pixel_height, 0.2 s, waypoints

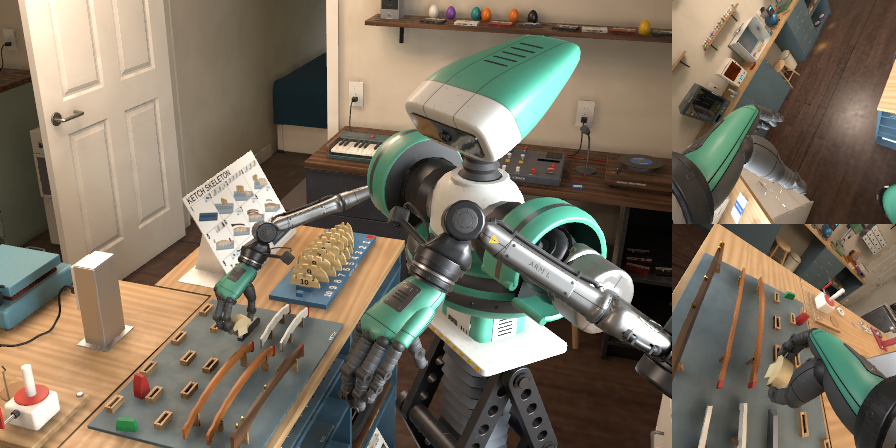R -236 968 1562, 0 100 0, -69 0 -72, 50, tips 15 12 124, 24 77 125, 6 77 125, -10 41 58, -21 41 53. L 59 588 819, 1 100 0, 82 -1 57, 96, tips 15 12 123, 21 -106 124, 4 -106 125, -12 -107 122, -28 -104 102. Base. Camera 1074, 0 42 91, 100 1 0

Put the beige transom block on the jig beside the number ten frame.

R247314102500518500485t501512499i499493499m500495499r499501499l500500500 L384375486 B500500500
